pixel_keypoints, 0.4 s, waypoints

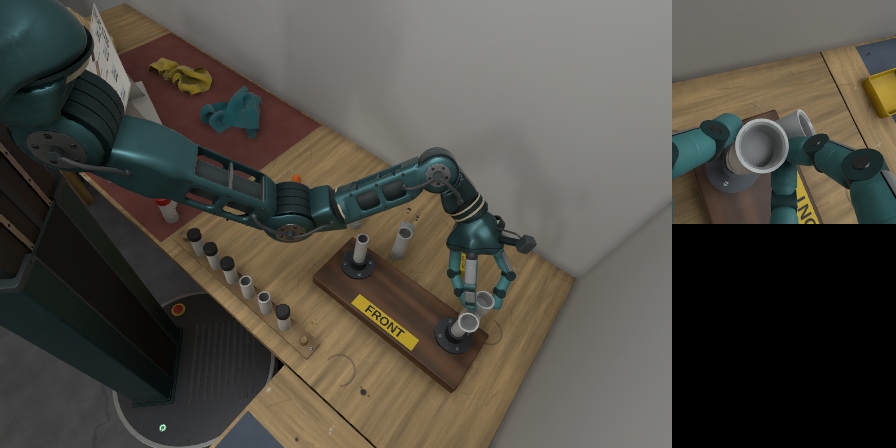R 241 136 687, 2 98 18, -100 3 -6, 23, tips 0 -42 155, 8 4 152, -8 5 152. Base. Camera 832, 6 -58 -81

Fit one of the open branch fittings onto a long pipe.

R638515503650613504618615502t500494498i512507500m486508499 B500500500
